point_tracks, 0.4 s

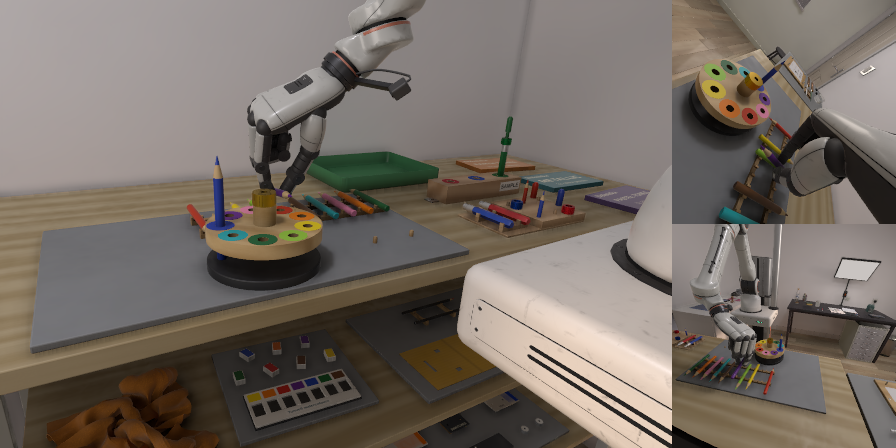R -95 -61 737, -20 82 53, -90 7 -44, 0, tips 21 53 177, 23 80 178, 9 64 90, -14 60 80, -31 60 73. Base. Camera 273, 4 -94 -35
0: (287.8, 116.1, 0.674)
1: (283.0, 185.4, 0.742)
2: (271.4, 185.8, 0.733)
3: (0.021, 0.053, 0.177)
4: (0.023, 0.080, 0.178)
5: (0.009, 0.064, 0.090)
6: (-0.014, 0.060, 0.080)
7: (-0.031, 0.060, 0.073)
base: (0.000, 0.000, 0.000)

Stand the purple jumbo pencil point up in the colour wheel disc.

0: (273.4, 89.9, 0.668)
1: (271.9, 171.0, 0.693)
2: (258.9, 169.7, 0.687)
3: (0.023, 0.065, 0.173)
4: (0.025, 0.068, 0.174)
5: (0.009, 0.064, 0.089)
6: (-0.014, 0.061, 0.080)
7: (-0.030, 0.059, 0.073)
